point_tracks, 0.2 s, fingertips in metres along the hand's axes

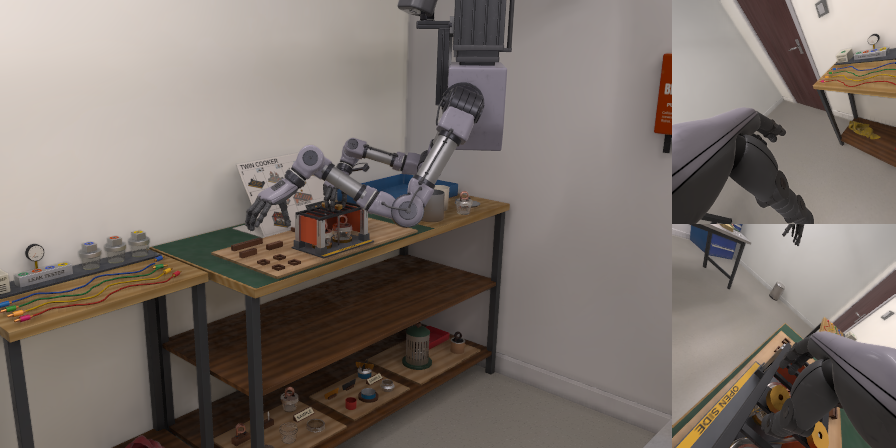R 5 -71 2799, -3 97 24, -60 17 -78, 66, tips 15 6 124, 24 87 126, 5 87 125, -11 40 66, -27 37 59. L -194 -2 2058, -11 94 32, 91 -3 42, 96, tips 15 12 123, 26 -105 124, 5 -106 125, -16 -106 122, -40 -102 103. Base. Camera 897, 0 -96 -28
0: (337.1, 174.7, 2.770)
1: (342.7, 203.3, 2.832)
2: (329.6, 206.7, 2.765)
3 thumb: (0.015, 0.006, 0.124)
4 index: (0.024, 0.087, 0.126)
5 middle: (0.005, 0.087, 0.125)
6 ring: (-0.011, 0.040, 0.066)
7 little: (-0.027, 0.037, 0.059)
10: (271.3, 182.4, 2.020)
11: (286.6, 221.7, 2.082)
12: (248.5, 223.0, 2.033)
13 thumb: (0.015, 0.012, 0.123)
14 index: (0.026, -0.105, 0.124)
15 middle: (0.005, -0.106, 0.125)
16 ring: (-0.016, -0.106, 0.122)
17 little: (-0.040, -0.102, 0.103)
base: (0.000, 0.000, 0.000)

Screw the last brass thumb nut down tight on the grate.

0: (336.4, 176.3, 2.745)
1: (342.0, 205.1, 2.807)
2: (328.7, 208.5, 2.739)
4 index: (0.024, 0.088, 0.126)
10: (271.3, 182.4, 2.019)
11: (286.6, 221.7, 2.082)
12: (248.5, 223.0, 2.033)
